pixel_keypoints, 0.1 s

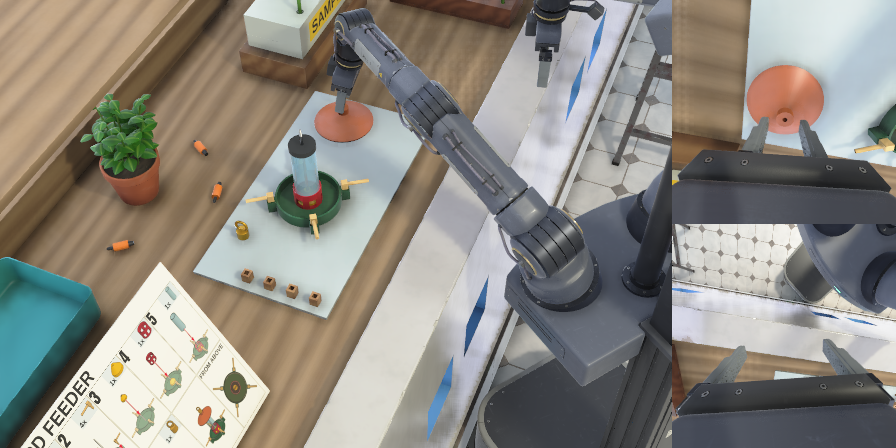R 433 -337 1930, 6 64 77, -18 76 -62, 110. L 16 -289 2163, -11 60 79, -27 75 -61, 44. Base. Camera 2536, -6 -64 -77

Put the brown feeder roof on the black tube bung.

R711188500 L512267506502336506509309506 B500500500
